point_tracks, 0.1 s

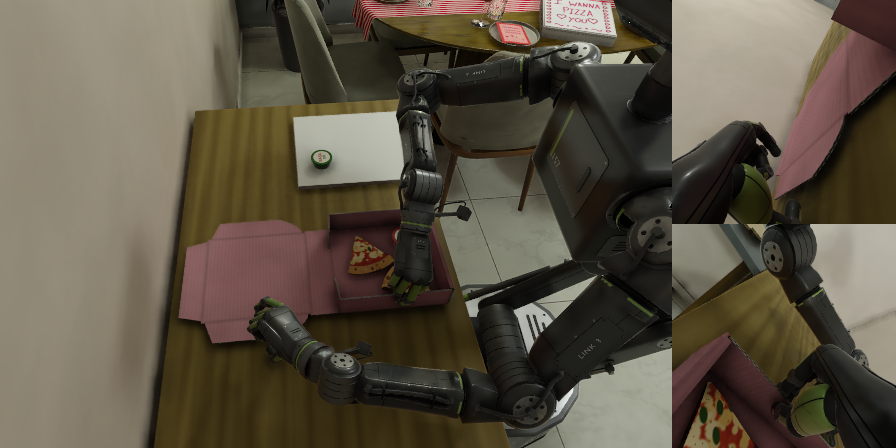R 133 146 945, -32 76 57, 14 63 -76, 0, tips 15 39 124, 22 51 126, 6 52 125, -10 40 63, -21 39 57. L -144 213 923, -65 32 70, 33 94 -12, 36, tips 15 -12 112, 15 -82 113, 6 -43 75, -10 -40 66, -21 -39 60. Base. Camera 1683, 1 -62 -78
0: (427.2, 252.5, 0.877)
1: (400.1, 291.9, 0.953)
2: (402.6, 299.4, 0.938)
3: (0.015, 0.039, 0.124)
4: (0.022, 0.051, 0.126)
5: (0.006, 0.052, 0.125)
6: (-0.010, 0.040, 0.063)
7: (-0.021, 0.039, 0.057)
10: (297.5, 320.9, 0.840)
11: (265.8, 345.1, 0.920)
12: (257.0, 317.8, 0.927)
13: (0.015, -0.012, 0.112)
14: (0.015, -0.082, 0.113)
15: (0.006, -0.043, 0.075)
16: (-0.010, -0.040, 0.066)
17: (-0.021, -0.039, 0.060)
base: (0.000, 0.000, 0.000)

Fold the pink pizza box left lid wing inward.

0: (427.2, 245.6, 0.874)
1: (400.4, 287.9, 0.945)
2: (402.9, 295.0, 0.929)
3: (0.018, 0.064, 0.112)
4: (0.019, 0.035, 0.119)
5: (0.004, 0.039, 0.118)
6: (-0.010, 0.040, 0.060)
7: (-0.020, 0.039, 0.054)
10: (297.6, 320.8, 0.840)
11: (265.9, 345.1, 0.920)
12: (257.1, 317.6, 0.927)
15: (0.006, -0.044, 0.074)
16: (-0.010, -0.041, 0.066)
